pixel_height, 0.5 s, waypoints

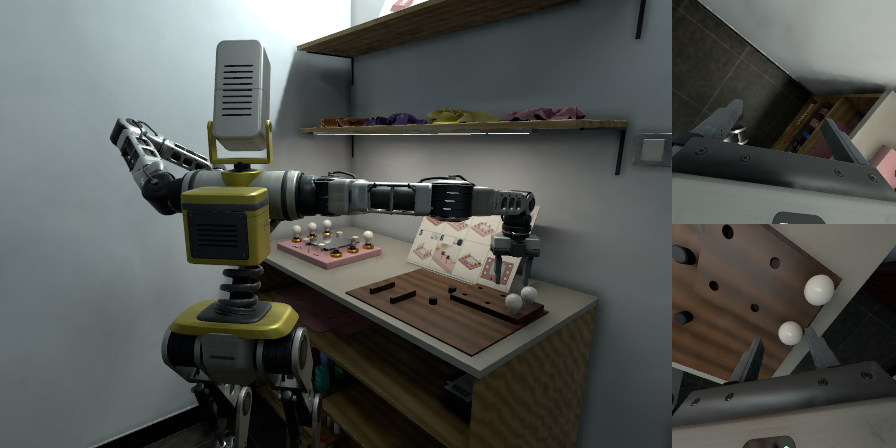R 463 384 982, 0 100 1, 98 0 -18, 58. L -467 325 1377, -30 94 16, 48 0 88, 110. Base. Camera 493, 0 22 97, 100 1 0

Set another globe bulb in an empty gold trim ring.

R514285099499486500500 L207226169 B500500500
